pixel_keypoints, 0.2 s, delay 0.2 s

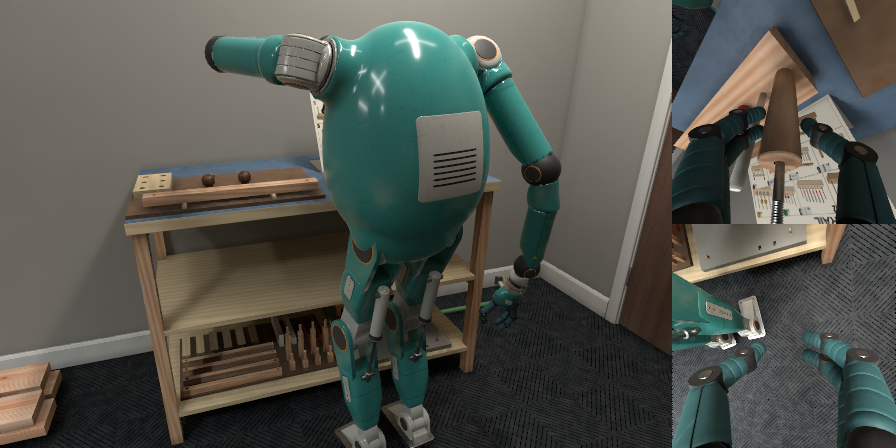R 488 310 1438, -24 81 54, 95 10 29, 39, tips 0 -29 145, 12 28 147, -12 28 147. L 20 -322 1459, 18 77 61, -88 -15 45, 39, tips 0 27 146, 12 -28 146, -12 -29 147. Base. Camera 1237, -1 -93 -37

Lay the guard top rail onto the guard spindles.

R671605500645645499663646501t500500500i500500500m500500500 L498293499496346501514348498t500504500i500497500m500498500 B500500500
